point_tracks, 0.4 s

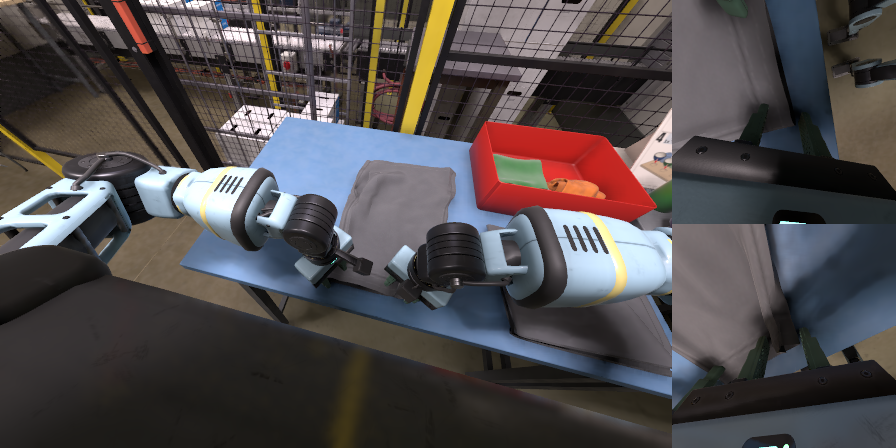R 139 144 493, -12 49 86, 74 63 -25, 44. L -4 115 514, 16 55 82, -68 66 -31, 44. Base. Head 14 54. Camera 503, 0 -58 -81
0: (423.4, 272.3, 0.389)
1: (386.7, 278.6, 0.501)
2: (410.2, 298.9, 0.485)
10: (322.2, 249.5, 0.416)
11: (323.5, 283.6, 0.504)
12: (342.5, 263.3, 0.524)
base: (0.000, 0.000, 0.000)
head: (0.251, 0.951)

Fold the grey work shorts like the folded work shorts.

0: (422.2, 272.5, 0.392)
1: (386.6, 278.7, 0.502)
2: (404.8, 295.0, 0.492)
10: (322.8, 248.8, 0.418)
11: (328.1, 278.8, 0.510)
12: (341.7, 264.0, 0.523)
